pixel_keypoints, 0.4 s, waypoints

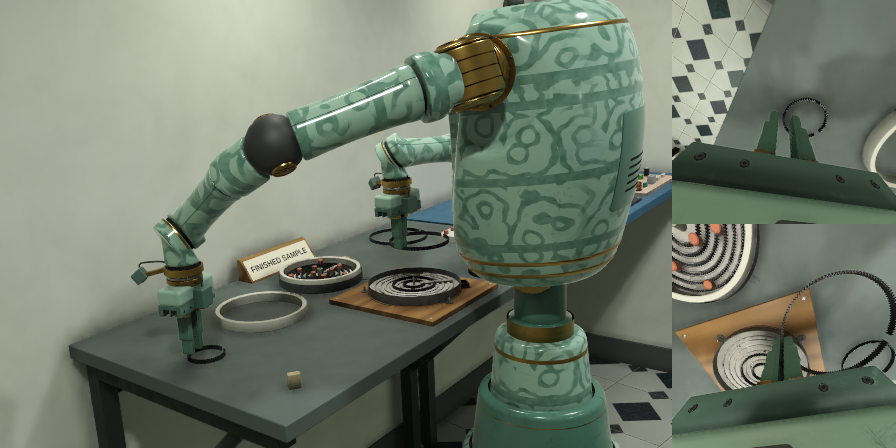R 149 44 1724, 8 97 23, 69 -23 69, 3. L -260 219 1357, 6 97 24, 38 -25 89, 16. Base. Camera 551, -7 -97 -23

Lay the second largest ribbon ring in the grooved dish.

R548472438545555439556550438 L349584500 B500500500
